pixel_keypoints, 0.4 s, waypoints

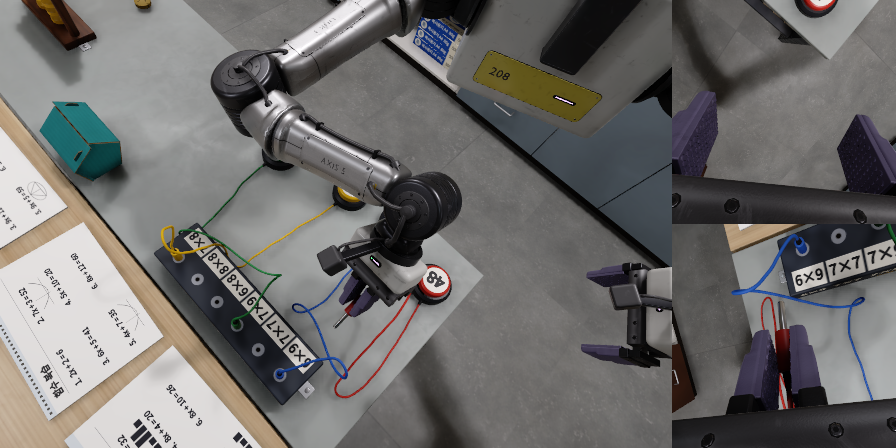R 30 107 544, -42 75 52, -65 -65 41, 13. L 366 124 531, -38 23 89, 30 -88 36, 94. Base. Camera 775, 13 -42 -90

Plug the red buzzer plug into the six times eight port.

R457504375453595453448576448 L864629500 B500500500
